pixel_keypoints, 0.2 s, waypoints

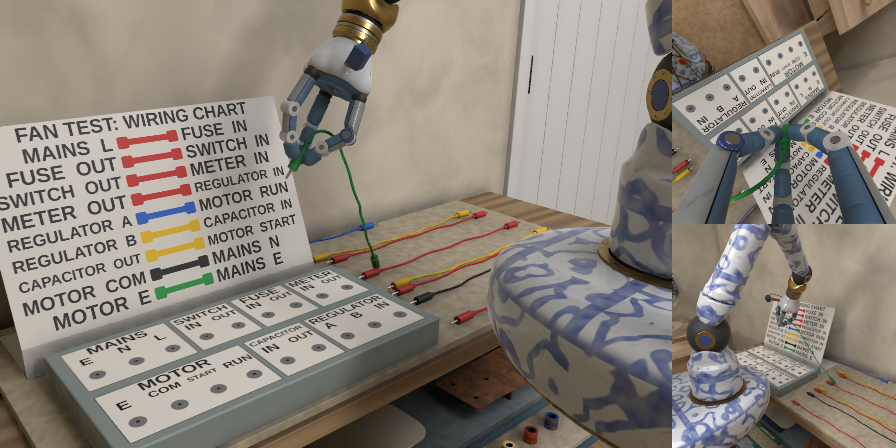R -42 -89 821, -42 91 -4, -87 -39 29, 7, tips 0 -10 145, 11 7 145, -11 4 145. Base. Camera 461, 0 -94 -34

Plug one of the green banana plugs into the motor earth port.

R445189360423351381407344380t499511494i485492491m517490488 B500500500
